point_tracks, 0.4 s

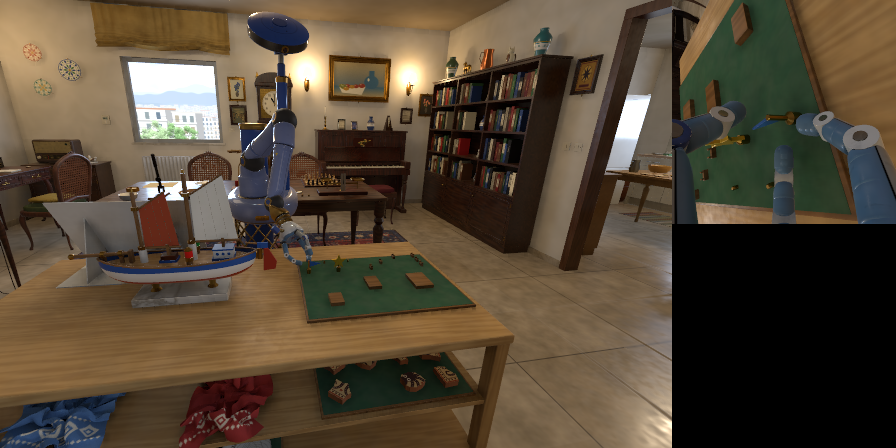R -110 122 1092, 50 80 -35, -44 57 69, 42, tips 0 -45 146, 18 11 147, -18 10 146. Base. Camera 507, 2 -95 -31
0: (288.5, 230.2, 1.134)
1: (307.0, 253.2, 1.071)
2: (300.5, 262.0, 1.114)
3: (0.000, -0.045, 0.146)
4: (0.018, 0.011, 0.147)
5: (-0.018, 0.010, 0.146)
base: (0.000, 0.000, 0.000)

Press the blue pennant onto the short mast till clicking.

0: (292.0, 237.5, 1.122)
1: (310.9, 261.2, 1.059)
2: (304.1, 269.8, 1.102)
4: (0.019, 0.011, 0.147)
